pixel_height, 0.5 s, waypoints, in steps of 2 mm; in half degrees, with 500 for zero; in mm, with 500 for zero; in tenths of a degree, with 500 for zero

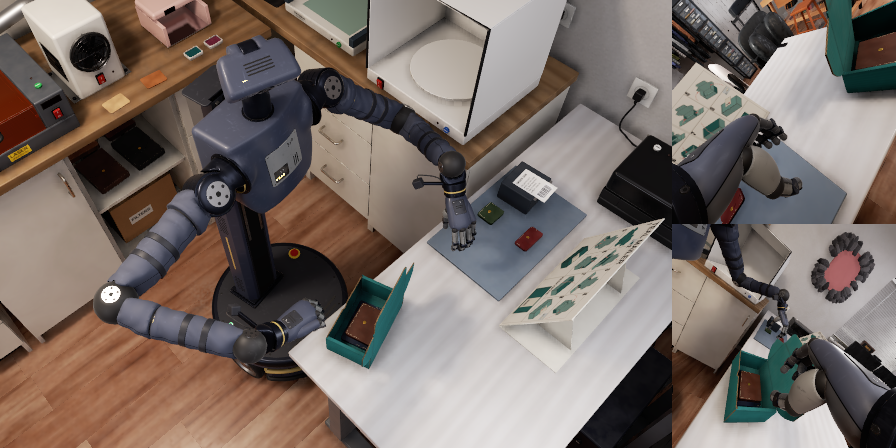R -78 1365 664, 31 91 28, 69 -42 59, 17, tips 15 24 125, 15 69 125, 6 43 75, -10 40 66, -22 39 59. L 307 1497 985, 0 100 0, -26 0 97, 62, tips 15 -8 124, 21 -85 125, 4 -85 125, -12 -86 122, -27 -88 109. Base. Camera 2418, -1 82 57, 100 1 0

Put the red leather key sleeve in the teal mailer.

R311318526t500500499i500500500m500500500r500500500l501500500 L515227462500456500501t500500500i500501500m500500500r500500500l500499500 B500500500
